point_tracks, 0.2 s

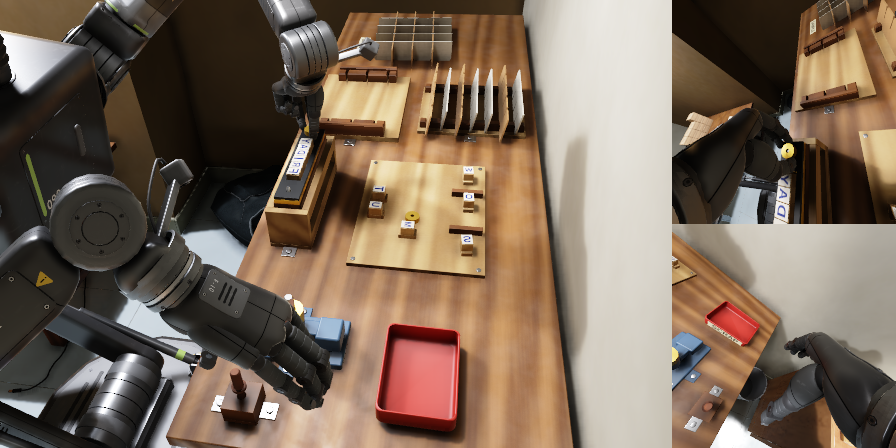R -72 142 585, 6 75 66, 98 8 -18, 96, tips 15 -12 123, 21 106 124, 4 106 125, -13 107 122, -28 104 102. L -47 -176 1067, 6 75 66, 31 61 -73, 21, tips 15 -28 125, 24 -63 126, 6 -65 125, -10 -40 66, -21 -39 59. Base. Camera 1480, -6 -75 -66
0: (243.3, 283.4, 0.507)
1: (207.6, 358.6, 0.596)
2: (319.1, 373.4, 0.575)
3: (0.015, -0.012, 0.123)
4: (0.021, 0.106, 0.124)
5: (0.004, 0.106, 0.125)
6: (-0.013, 0.107, 0.122)
7: (-0.028, 0.104, 0.102)
10: (303.1, 64.7, 0.988)
11: (312.4, 131.6, 1.052)
12: (306.1, 120.6, 1.082)
13: (0.015, -0.028, 0.125)
14: (0.024, -0.063, 0.126)
15: (0.006, -0.065, 0.125)
16: (-0.010, -0.040, 0.066)
17: (-0.021, -0.039, 0.059)
base: (0.000, 0.000, 0.000)

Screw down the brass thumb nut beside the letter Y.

0: (243.2, 284.0, 0.506)
1: (207.6, 359.2, 0.595)
2: (319.1, 374.0, 0.575)
10: (303.5, 64.5, 0.988)
11: (313.4, 130.9, 1.053)
12: (305.9, 120.8, 1.081)
14: (0.024, -0.061, 0.126)
15: (0.006, -0.061, 0.126)
16: (-0.010, -0.040, 0.065)
17: (-0.021, -0.039, 0.060)
